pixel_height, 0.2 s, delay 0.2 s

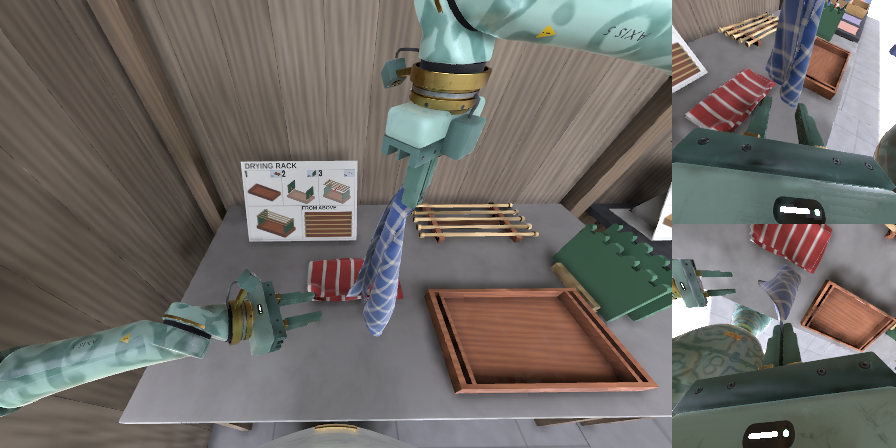R 108 191 253, 0 100 -1, 78 0 63, 2. L -49 433 210, 83 41 38, 41 2 -91, 34. Base. Head 0 44. Camera 665, 0 69 72, 100 0 0

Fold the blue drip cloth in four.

R412195474500500500499 B500500500
